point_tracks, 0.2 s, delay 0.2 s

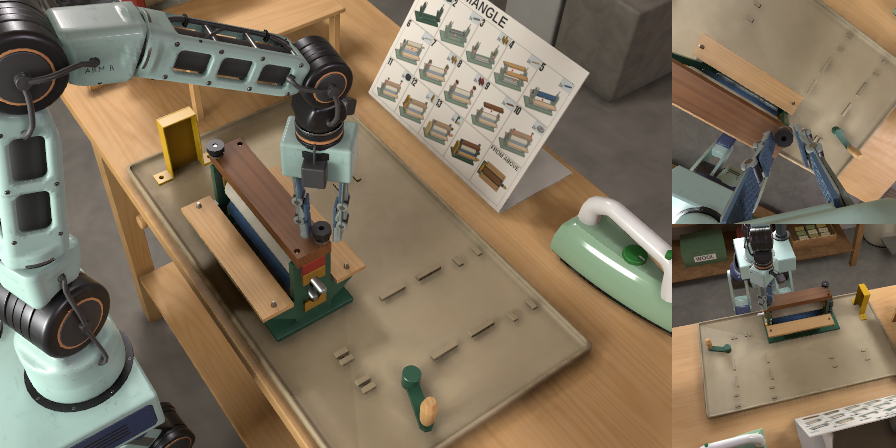R -21 1 1180, 0 66 75, 99 12 -11, 35. Base. Camera 1112, 0 -66 -75
0: (319.4, 165.5, 1.090)
1: (302.4, 221.6, 1.183)
2: (339.2, 226.1, 1.177)
base: (0.000, 0.000, 0.000)

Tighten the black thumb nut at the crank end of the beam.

0: (319.3, 165.5, 1.090)
1: (306.5, 233.1, 1.168)
2: (334.9, 214.9, 1.192)
